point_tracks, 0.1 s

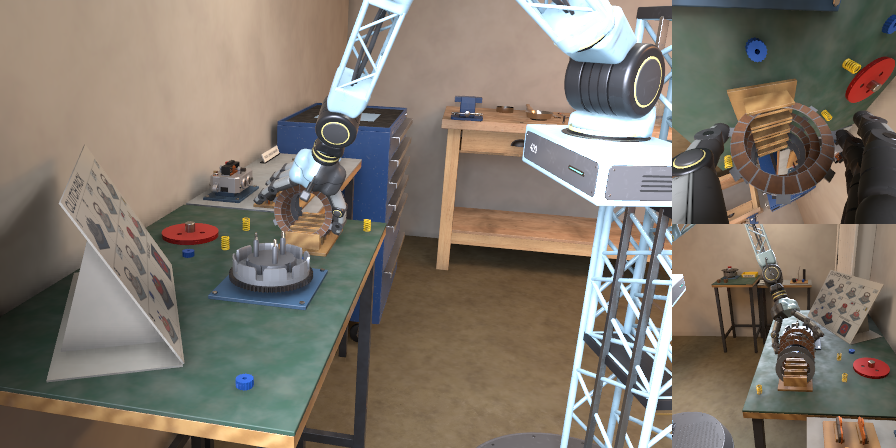R -71 -33 1435, -28 61 74, -89 -46 4, 143, tips 0 -85 176, 30 98 175, 0 81 179, -30 98 175. Base. Camera 1353, 3 -95 -30
0: (317.1, 173.0, 1.346)
1: (335.5, 224.9, 1.432)
2: (271.2, 192.0, 1.438)
3: (0.000, -0.085, 0.176)
4: (0.030, 0.098, 0.175)
5: (0.000, 0.081, 0.179)
6: (-0.030, 0.098, 0.175)
base: (0.000, 0.000, 0.000)

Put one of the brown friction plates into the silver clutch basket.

0: (317.0, 172.8, 1.346)
1: (332.6, 223.2, 1.432)
2: (274.0, 193.2, 1.438)
3: (0.000, -0.070, 0.180)
4: (0.030, 0.095, 0.176)
5: (0.000, 0.057, 0.183)
6: (-0.030, 0.095, 0.176)
base: (0.000, 0.000, -0.001)
